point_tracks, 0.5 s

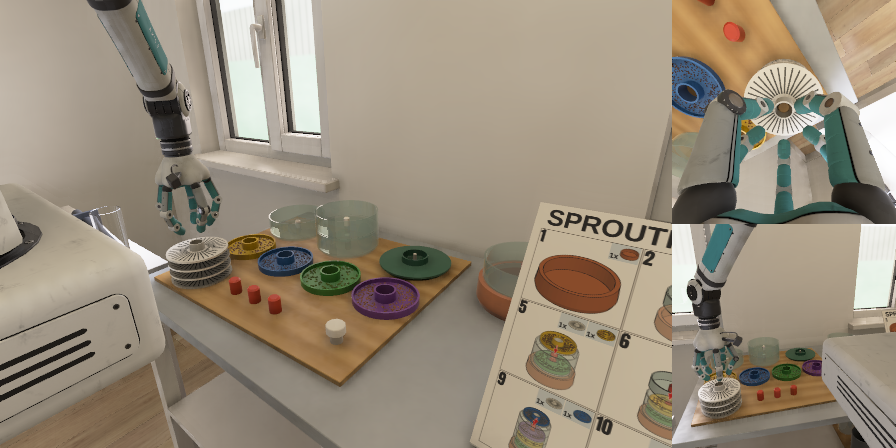R -309 -2 874, 6 93 36, -74 -20 64, 51, tips 0 -33 146, 32 -10 146, 20 27 146, -20 27 147, -32 -10 146. Base. Camera 434, -6 -93 -36
0: (180.2, 167.2, 0.830)
1: (199.8, 225.3, 0.851)
2: (183.0, 218.7, 0.897)
3: (0.000, -0.033, 0.146)
4: (0.032, -0.010, 0.146)
5: (0.020, 0.027, 0.146)
6: (-0.020, 0.027, 0.147)
7: (-0.032, -0.010, 0.146)
base: (0.000, 0.000, 0.000)

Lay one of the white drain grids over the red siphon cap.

0: (182.2, 175.8, 0.837)
1: (200.9, 233.0, 0.860)
2: (185.3, 226.4, 0.902)
3: (0.000, -0.031, 0.146)
4: (0.027, -0.009, 0.145)
5: (0.017, 0.023, 0.145)
6: (-0.017, 0.023, 0.145)
7: (-0.027, -0.009, 0.145)
